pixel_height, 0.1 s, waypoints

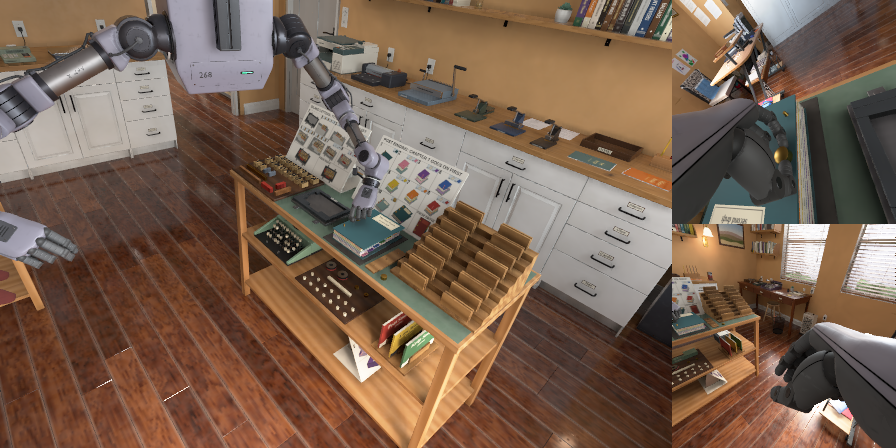R -528 560 649, 33 85 41, 90 -15 -41, 14, tips 15 32 125, 22 62 125, 5 61 126, -11 40 66, -27 37 60. L 151 817 1232, 1 100 -1, 42 0 91, 8, tips 15 -30 108, 22 -61 110, 5 -45 63, -12 -43 56, -28 -40 51. Base. Camera 867, 5 56 82, 100 -8 0

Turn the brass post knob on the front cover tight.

R064250307500499499501t500500500i500500500r500500499l500500500 L356219051501535500492t503481491i498519487m500500501r500500500l500500500 B500500500
